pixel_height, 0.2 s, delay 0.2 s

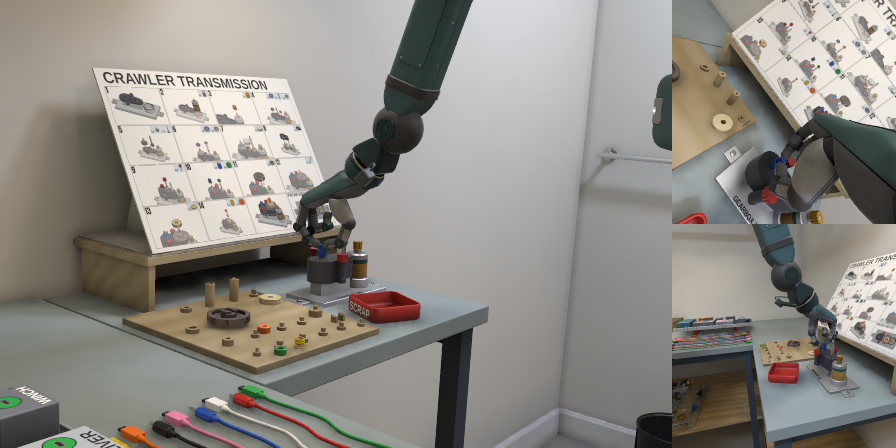R -10 256 1249, 0 100 9, -87 -4 49, 2, tips 18 34 106, 18 58 108, 6 45 63. Base. Camera 336, 1 17 99, 100 -5 0

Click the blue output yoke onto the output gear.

R321258065500500500498t502521488i504481488m500500500 B500500500
